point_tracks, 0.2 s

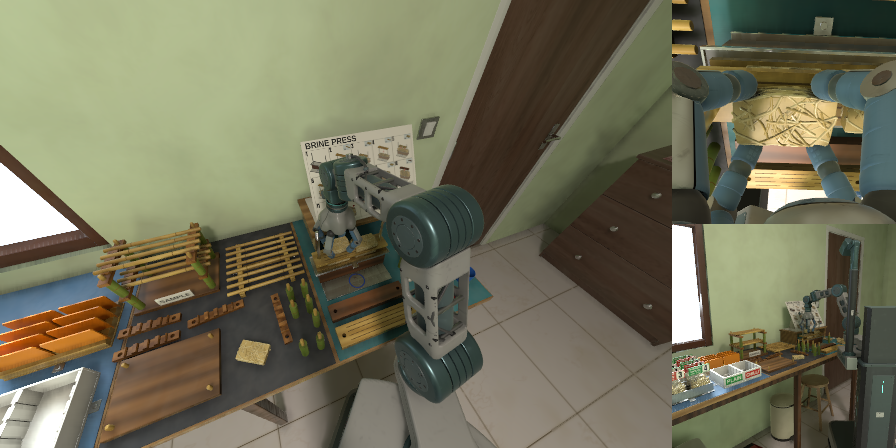R 3 64 724, 0 71 71, 93 27 -27, 65, tips 0 -42 158, 42 0 158, 0 43 158, -42 0 158. Base. Head 25 45. Camera 706, 0 -71 -71
0: (336.0, 215.8, 0.640)
1: (323.8, 239.2, 0.736)
2: (348.3, 246.8, 0.713)
3: (0.000, -0.042, 0.158)
4: (0.042, 0.000, 0.158)
5: (0.000, 0.043, 0.158)
6: (-0.042, 0.000, 0.158)
base: (0.000, 0.000, 0.000)
head: (0.437, 0.784)

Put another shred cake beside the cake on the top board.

0: (335.9, 218.1, 0.646)
1: (326.0, 241.6, 0.740)
2: (345.9, 247.9, 0.721)
3: (0.000, -0.039, 0.157)
4: (0.039, 0.000, 0.157)
5: (0.000, 0.039, 0.157)
6: (-0.038, 0.000, 0.158)
